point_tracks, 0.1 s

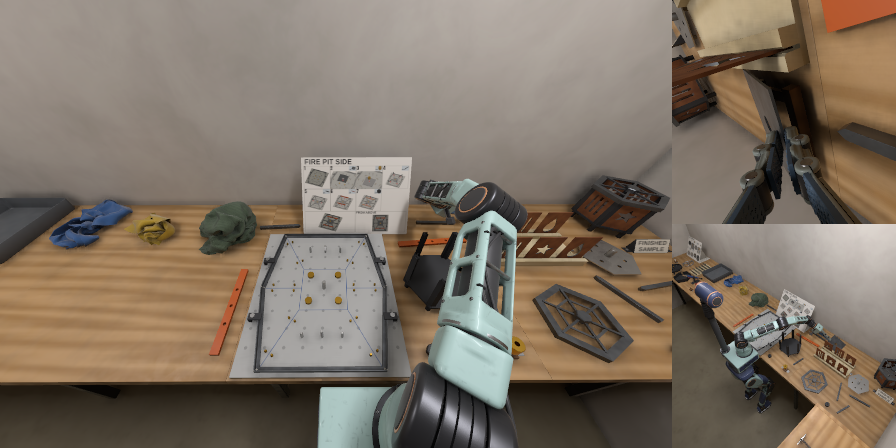R 544 -43 932, 81 24 53, -55 61 57, 6. Base. Camera 1512, 0 -73 -69
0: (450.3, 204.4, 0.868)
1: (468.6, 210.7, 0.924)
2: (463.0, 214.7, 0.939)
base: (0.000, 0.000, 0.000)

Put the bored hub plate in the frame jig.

0: (447.7, 205.5, 0.871)
1: (468.7, 209.2, 0.919)
2: (464.8, 212.6, 0.931)
